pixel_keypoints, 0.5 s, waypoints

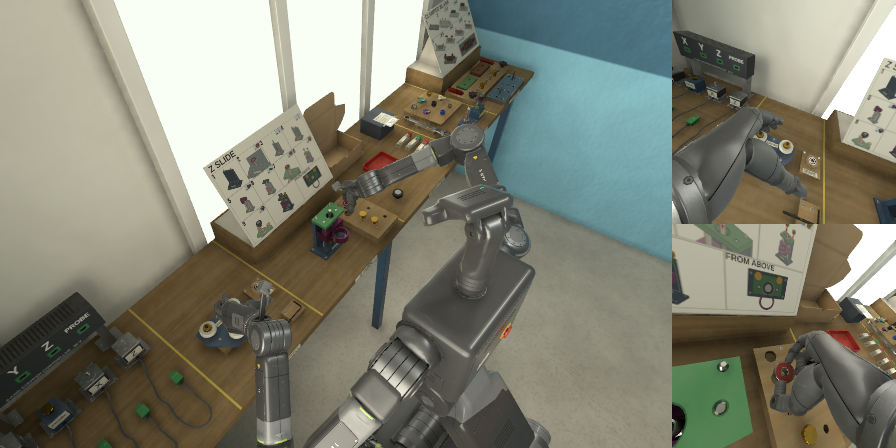R 36 -66 1482, -17 68 71, -22 -73 65, 17, tips 17 24 106, 17 68 108, 6 44 66, -10 41 59, -21 40 53. L -231 194 1083, 6 -14 99, 100 3 -5, 96, tips 15 12 123, 21 -106 124, 4 -106 125, -13 -107 122, -28 -104 102. Base. Camera 1145, -2 -67 -74

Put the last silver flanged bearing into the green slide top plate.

R507414410500460418499453413t499505498i501493497m500501497r499501498l500501499 L396635500 B500500500
